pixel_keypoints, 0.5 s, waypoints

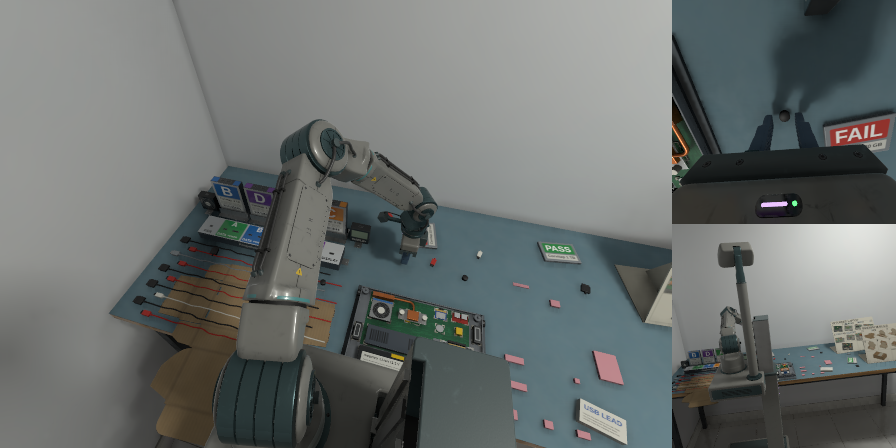R 214 97 957, 0 66 75, 26 -73 64, 31. Base. Head -74 49. Camera 814, 0 -66 -75

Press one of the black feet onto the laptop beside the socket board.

R574513513 B500500500
